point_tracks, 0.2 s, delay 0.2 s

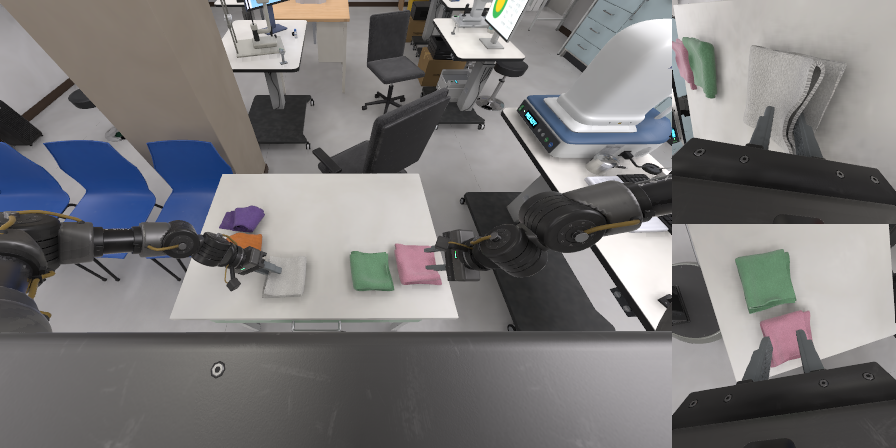R 251 92 593, -31 21 93, 0 -97 23, 34. L -203 156 736, 64 42 64, -77 34 54, 27. Base. Camera 1543, 0 -53 -85
0: (468.8, 253.8, 0.481)
1: (430.7, 268.1, 0.587)
2: (428.8, 247.6, 0.599)
10: (240.0, 258.7, 0.658)
11: (268.9, 272.0, 0.748)
12: (277.8, 268.8, 0.723)
base: (0.000, 0.000, 0.000)

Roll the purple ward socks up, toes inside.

0: (468.9, 253.8, 0.481)
1: (430.8, 268.1, 0.587)
2: (428.9, 247.6, 0.599)
10: (236.9, 256.1, 0.643)
11: (266.9, 269.9, 0.733)
12: (275.9, 266.6, 0.707)
